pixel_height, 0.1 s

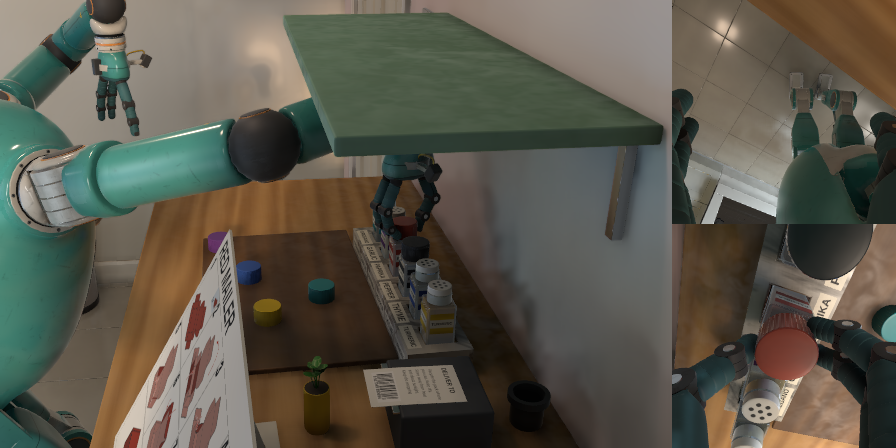R 116 495 1140, -1 100 0, -87 -1 -49, 33, tips 0 -25 145, 12 24 146, -12 26 146. L -452 422 1524, 0 100 1, 61 1 -79, 126, tips 0 75 145, 12 -74 147, -12 -74 147. Base. Camera 617, 0 40 92, 100 0 0

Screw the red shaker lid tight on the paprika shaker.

R405226121500554500485t500532485i500473490m500473490 L119120195 B500500500
